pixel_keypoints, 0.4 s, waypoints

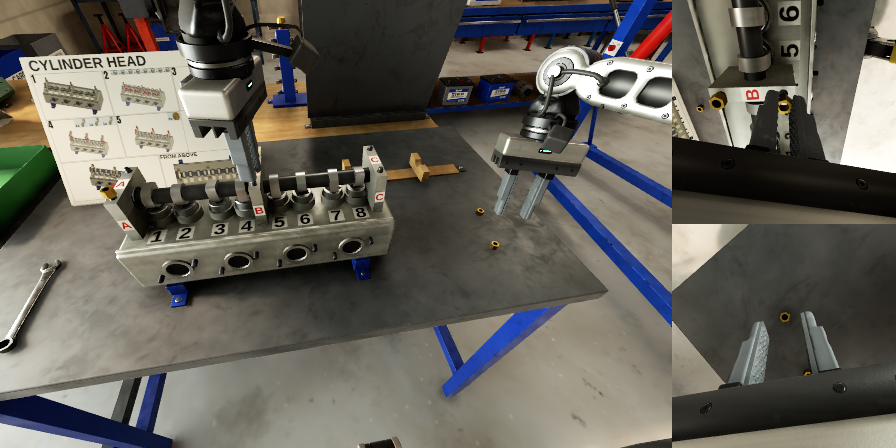R 310 -26 486, -7 88 47, -97 -16 16, 32. L -117 -76 375, 0 69 72, -10 72 -69, 12. Base. Head -9 46. Camera 434, 0 -69 -72

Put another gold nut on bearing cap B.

R686421607679514593650511583 L387270499410421510415409488 B500500500
